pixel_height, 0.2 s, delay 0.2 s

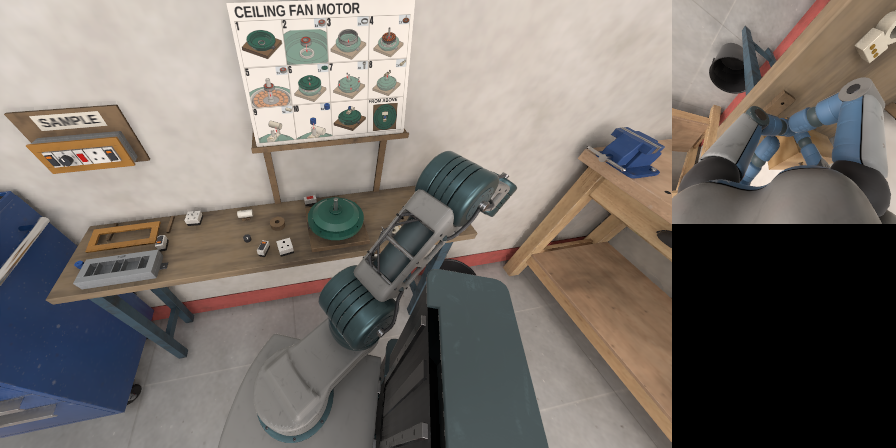R 359 666 602, -2 91 41, -17 -40 90, 0, tips 0 11 143, 21 0 124, 0 29 159, -21 0 124. Base. Head -78 48. Camera 707, 0 74 67, 100 0 0

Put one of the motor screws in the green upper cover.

R413213069501480483500t500503498i500500500m500491497r500500500 B500500500 E501500
